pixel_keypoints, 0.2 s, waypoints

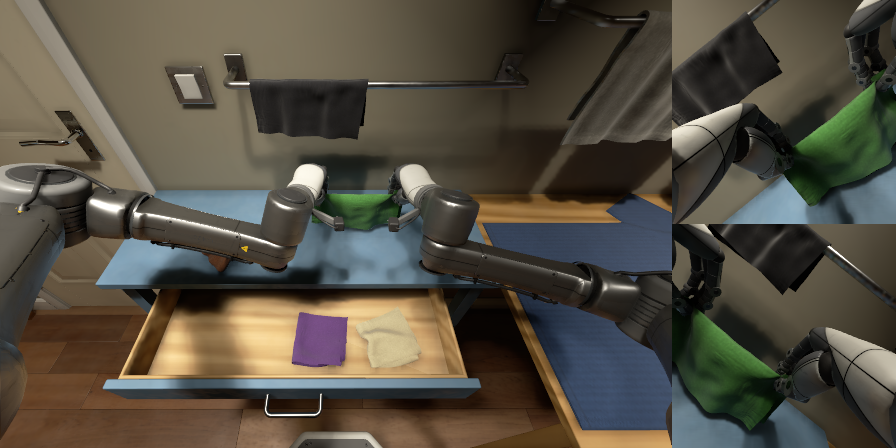R 147 -71 692, -6 22 97, -14 -97 21, 0, tips 18 45 134, 25 59 136, 7 60 135, -11 54 132. L -39 -71 691, 6 23 97, -14 97 -22, 0, tips 18 -46 133, 25 -60 135, 6 -60 134, -11 -56 131. Base. Head 0 47. Camera 1411, 0 -68 -73

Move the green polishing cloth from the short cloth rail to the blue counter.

R573434505559468504558456504t501510497i499492497m500498499r500500500 L477435506482468505484457505t500493498i499505498m500501500r500500500 B500500500 E499500
